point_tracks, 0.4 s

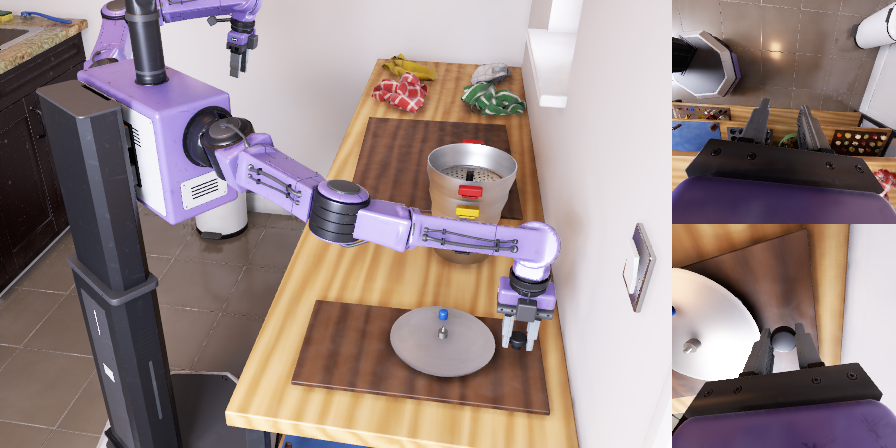R 335 213 1234, 0 85 52, 98 11 -18, 32. L -287 -452 1968, -17 81 56, 29 -50 81, 40. Base. Camera 871, 0 -85 -52
0: (526.7, 286.2, 1.172)
1: (502.3, 336.6, 1.239)
2: (531.3, 340.6, 1.230)
10: (241.0, 29.5, 1.901)
11: (241.5, 66.0, 1.992)
12: (233.2, 72.5, 1.943)
base: (0.000, 0.000, 0.000)

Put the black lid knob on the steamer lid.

0: (494.1, 266.5, 1.168)
1: (480.6, 320.4, 1.230)
2: (491.5, 319.9, 1.231)
10: (241.0, 29.5, 1.901)
11: (241.5, 66.0, 1.993)
12: (233.1, 72.5, 1.943)
